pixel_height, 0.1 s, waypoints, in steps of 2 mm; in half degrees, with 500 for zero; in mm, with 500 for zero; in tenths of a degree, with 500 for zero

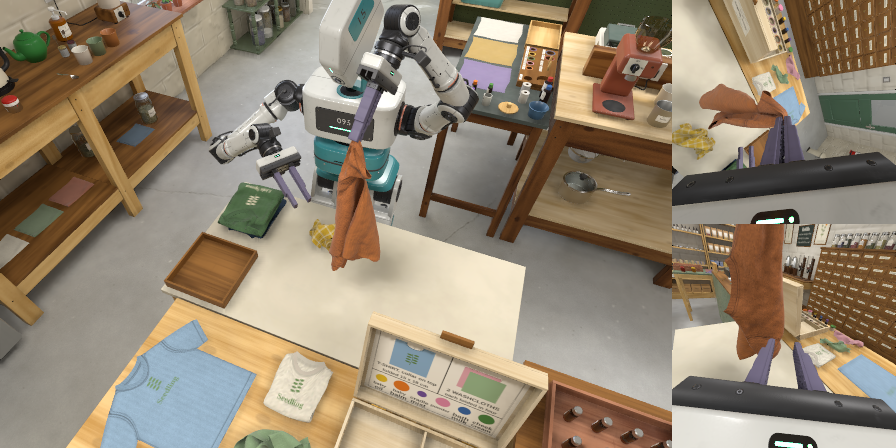R -102 900 848, 50 30 -81, -85 0 -53, 34. L 46 600 764, -37 74 -56, -45 -67 -59, 3. Base. Camera 2018, 0 76 64, 100 0 0

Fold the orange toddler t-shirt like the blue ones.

R300199559 L355135709500501499502 B500500499
